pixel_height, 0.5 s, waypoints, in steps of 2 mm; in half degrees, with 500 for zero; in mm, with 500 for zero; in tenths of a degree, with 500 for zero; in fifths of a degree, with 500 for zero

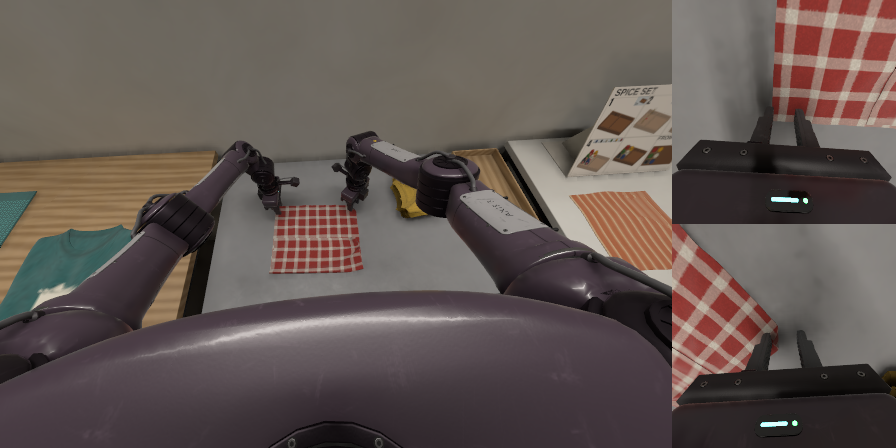R 67 727 470, 0 100 0, 59 0 81, 34. L -218 727 454, 0 100 0, 3 0 -100, 28. Base. Head -6 62. Camera 1495, 0 88 47, 100 0 0

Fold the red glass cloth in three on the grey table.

R352204381 L278208381 B500500500
